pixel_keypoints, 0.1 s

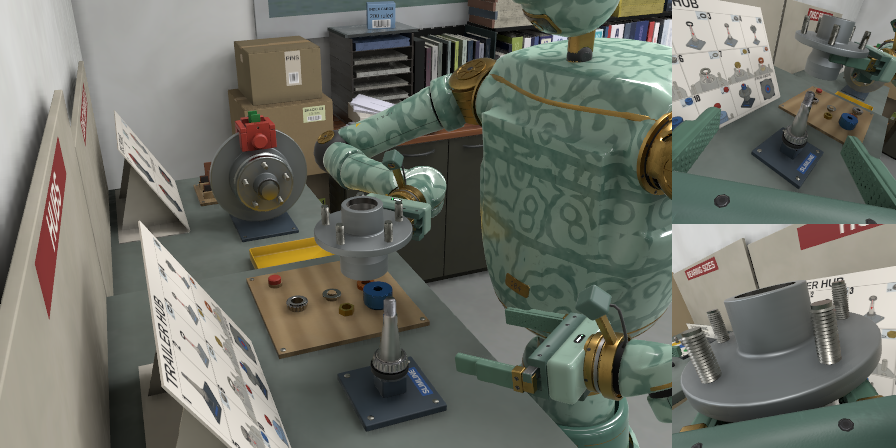R 42 23 978, -51 37 -78, -86 -18 48, 63. L 186 137 786, -74 -8 67, 65 -34 68, 110. Base. Camera 664, -4 -91 -42

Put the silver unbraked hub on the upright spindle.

R577489471565539469520524466 L755701501680634501627708501
